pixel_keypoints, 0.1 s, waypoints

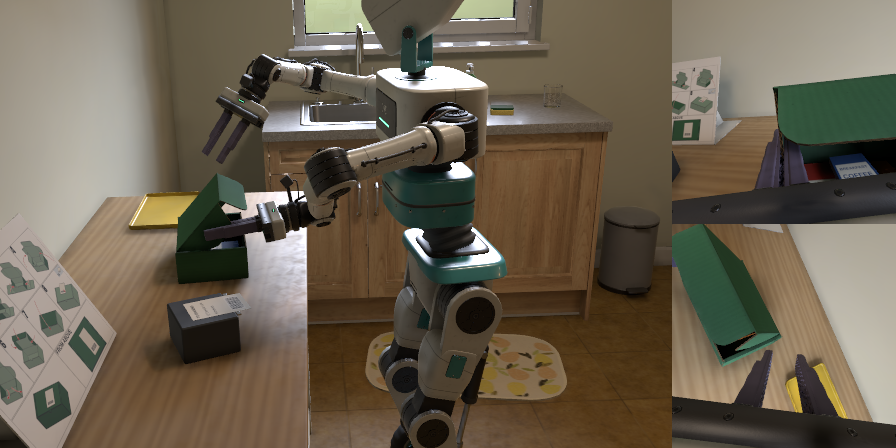R -313 -179 1955, -51 86 -6, -83 -48 30, 35. L -286 22 1728, -97 20 -14, -21 -37 91, 2. Base. Camera 727, -2 -94 -35

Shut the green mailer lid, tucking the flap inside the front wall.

R389335456396413472359397464 L424496500373511498373515501 B500500500
